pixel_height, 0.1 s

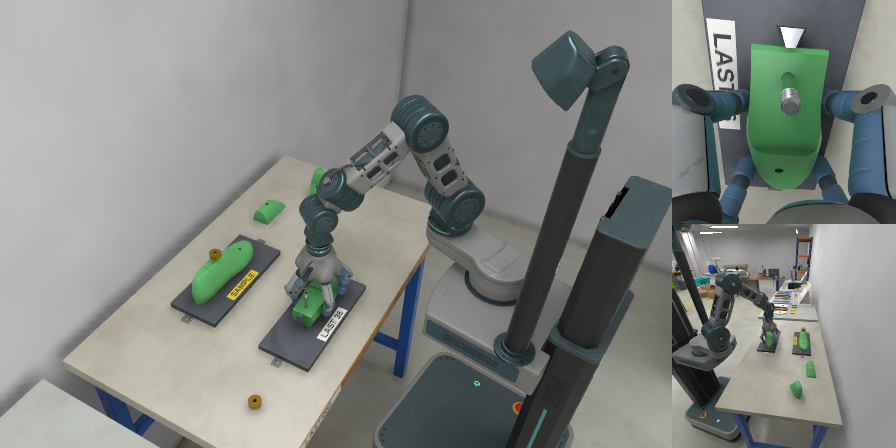R -17 1108 1008, 1 100 1, -37 -1 93, 90, tips 0 -52 157, 51 0 157, 0 58 157, -57 0 158. Base. Camera 1149, 1 66 75, 100 -2 0

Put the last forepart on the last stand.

R318295039500500500485t500521495i469501491m502468493r532501492
